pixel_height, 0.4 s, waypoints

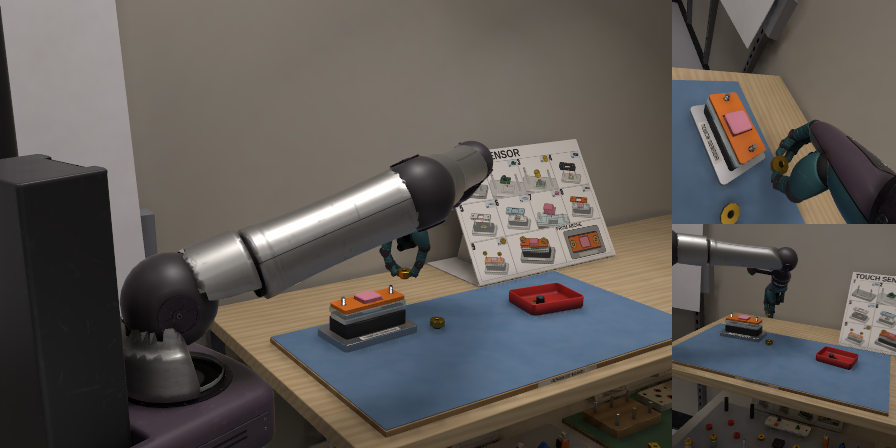R 124 459 1361, 0 100 1, -90 0 44, 20, tips 15 30 124, 24 66 125, 7 65 124, -10 41 58, -22 41 53. Base. Camera 571, 0 26 96, 100 1 0

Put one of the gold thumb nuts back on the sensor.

R367263142499434500485t501516495i499492498m500492497r500501499l500501499 B500500500
